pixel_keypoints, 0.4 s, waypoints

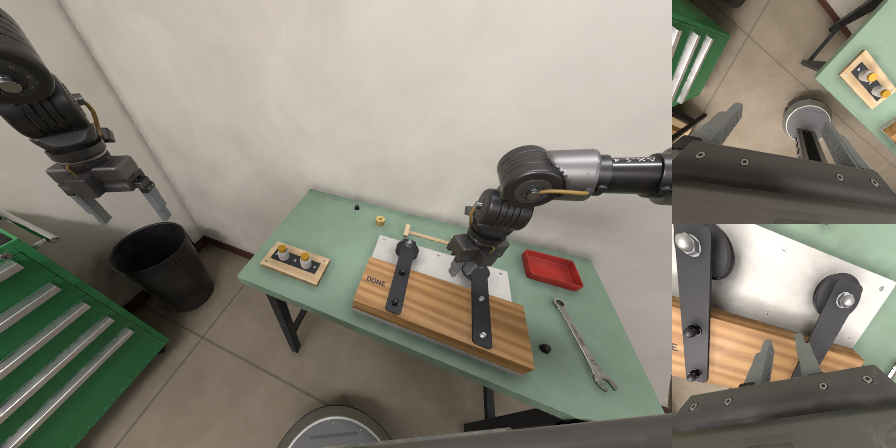R 324 120 581, 0 71 70, 99 -10 10, 31. L -416 -18 461, 0 71 70, 100 -5 5, 110. Base. Camera 1454, 0 -71 -70

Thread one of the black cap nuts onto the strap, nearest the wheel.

R642522493613569494632566494 L249409490328485492263490493 B499500613
